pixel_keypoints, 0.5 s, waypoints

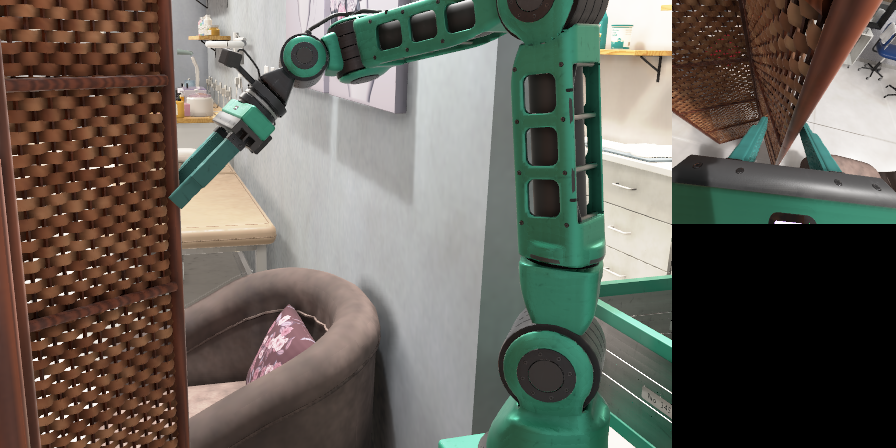R -235 -46 1049, -68 73 -9, -37 -24 90, 61. Camera 1365, 1 -97 -25

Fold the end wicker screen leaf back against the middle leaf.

R434379409376482415369464415
